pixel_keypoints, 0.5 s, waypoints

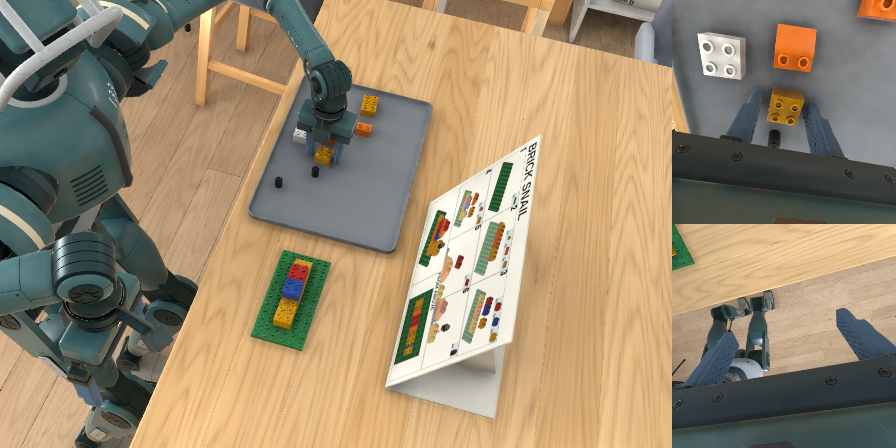R -280 167 983, -8 58 81, -28 77 -58, 110. L -25 -147 1610, -8 58 81, 94 31 -13, 47. Base. Camera 1241, 8 -58 -81

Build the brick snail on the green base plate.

L491333501493397502481391499 B500500500
